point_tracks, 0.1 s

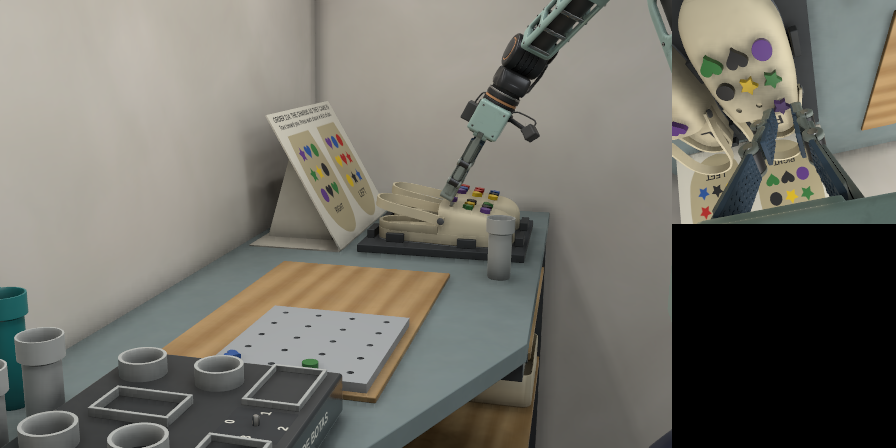R 224 -70 1594, -44 84 32, -28 21 -94, 20. Base. Camera 401, 0 -98 -21
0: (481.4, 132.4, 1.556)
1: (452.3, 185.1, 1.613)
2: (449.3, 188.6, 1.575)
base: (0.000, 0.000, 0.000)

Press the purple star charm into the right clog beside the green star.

0: (480.8, 135.6, 1.558)
1: (451.3, 188.6, 1.609)
2: (449.2, 191.2, 1.582)
